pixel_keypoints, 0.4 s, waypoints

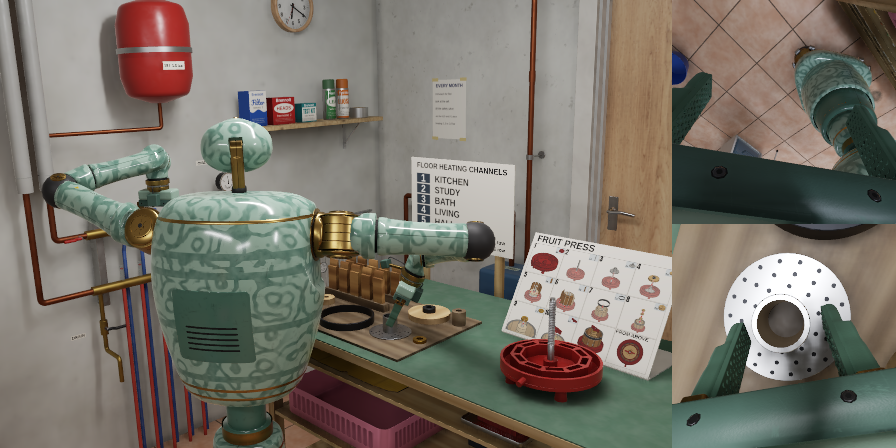R 160 266 1851, -37 88 30, 24 -22 94, 58. L -523 15 1963, 3 98 21, 98 1 -22, 110. Base. Camera 714, -3 -98 -21

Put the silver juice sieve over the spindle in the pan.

R572584500554643507556634493 L323448500 B500500500
